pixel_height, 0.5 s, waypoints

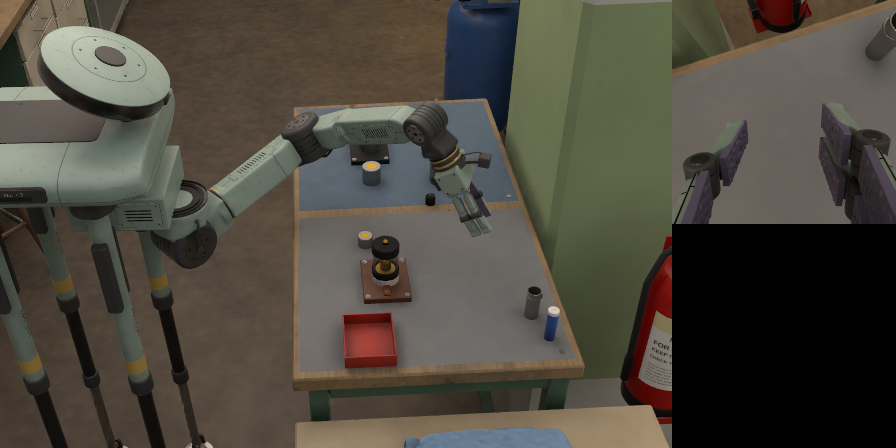R 272 1066 1403, 49 86 -15, -30 0 -95, 52. Base. Camera 1196, -2 61 79, 100 3 0

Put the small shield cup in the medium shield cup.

R529268119500532498500 B500500500
